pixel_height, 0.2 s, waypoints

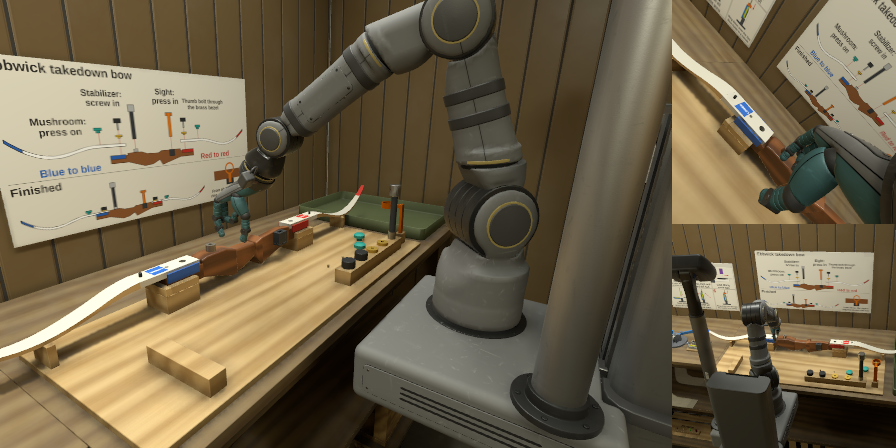R -192 239 694, -1 100 -1, -87 0 49, 27, tips 13 12 104, 13 67 105, 5 37 62. Base. Camera 388, 1 29 96, 100 -3 0

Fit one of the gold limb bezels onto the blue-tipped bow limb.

R266229145500498499501t500500500i500500500m500500500
